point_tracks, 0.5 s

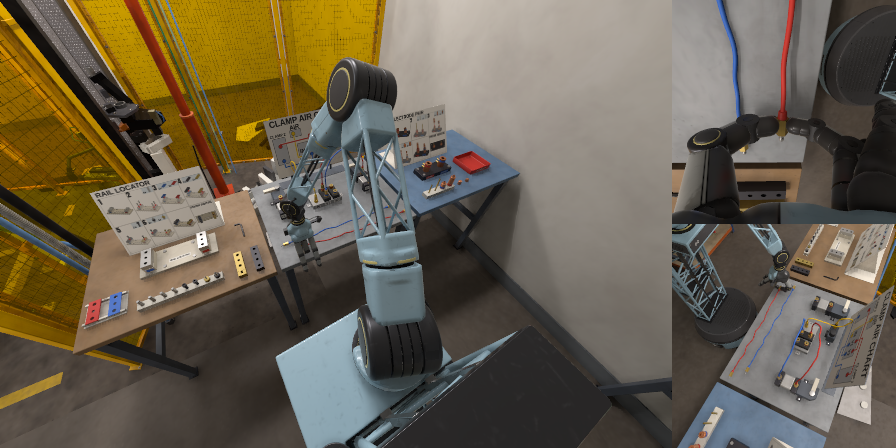R -149 103 1075, 2 66 75, 43 67 -60, 8, tips 0 -18 158, 30 118 162, 0 13 160, -30 119 162. Camera 929, 0 -64 -77
0: (298.7, 228.7, 0.985)
1: (301.2, 243.5, 1.083)
2: (303.3, 248.0, 1.066)
3: (0.000, -0.018, 0.158)
4: (0.030, 0.118, 0.162)
5: (0.000, 0.013, 0.160)
6: (-0.030, 0.119, 0.162)

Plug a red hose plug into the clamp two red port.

0: (295.6, 227.5, 0.963)
1: (300.1, 240.2, 1.068)
2: (302.1, 243.4, 1.058)
3: (0.000, -0.010, 0.154)
4: (0.030, 0.111, 0.168)
5: (0.000, -0.001, 0.153)
6: (-0.030, 0.116, 0.164)
